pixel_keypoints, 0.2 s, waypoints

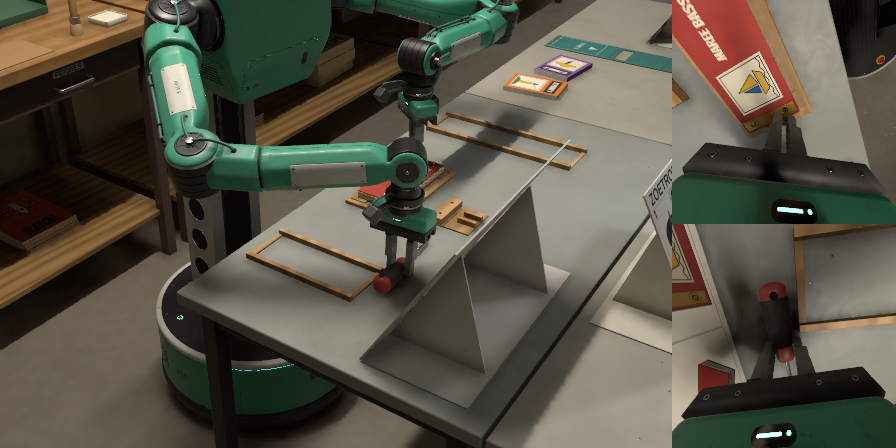R 118 75 1536, -2 87 49, -85 -27 45, 26. L 177 -173 1851, 2 85 53, -31 -50 81, 7. Base. Camera 897, 0 -85 -53

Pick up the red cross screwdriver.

R566474500568562504558557496 L576311500573383498577389501 B500500500
